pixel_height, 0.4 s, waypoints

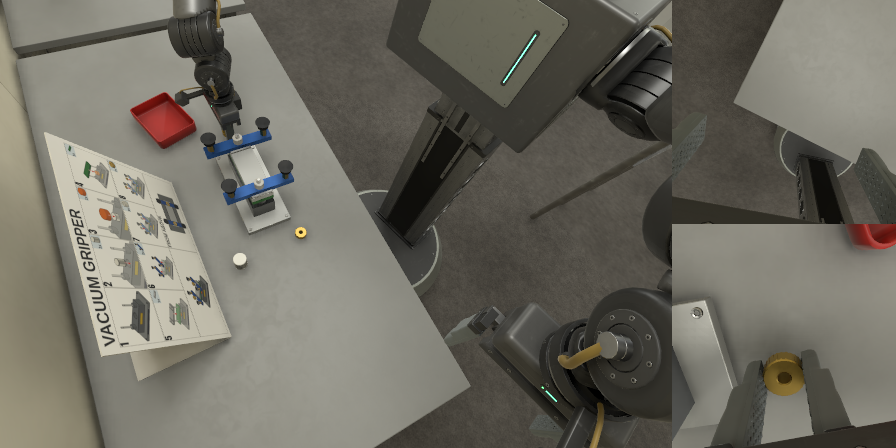R -190 799 648, 0 100 0, -50 0 87, 26. L 226 406 24, 0 100 0, -68 0 73, 110. Base. Camera 840, 11 89 44, 99 -12 0

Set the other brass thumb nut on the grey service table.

R228137013500506501491 L497379434 B500500500
